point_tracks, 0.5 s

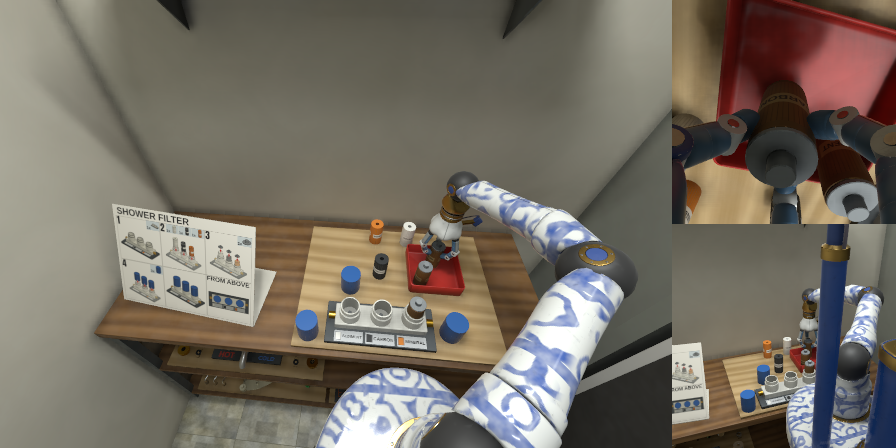R 308 80 904, -1 68 73, -37 68 -64, 33, tips 0 -26 147, 21 13 145, -19 12 145. Base. Head 5 47. Camera 821, 0 -68 -73
0: (446.6, 222.2, 0.817)
1: (436.7, 242.7, 0.921)
2: (434.2, 255.4, 0.888)
3: (0.000, -0.026, 0.147)
4: (0.021, 0.013, 0.145)
5: (-0.019, 0.012, 0.145)
base: (0.000, 0.000, 0.000)
head: (0.079, 0.822)

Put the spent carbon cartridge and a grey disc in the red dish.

0: (444.6, 227.5, 0.831)
1: (435.2, 247.0, 0.936)
2: (432.5, 259.8, 0.902)
3: (0.000, -0.027, 0.146)
4: (0.022, 0.013, 0.145)
5: (-0.020, 0.012, 0.145)
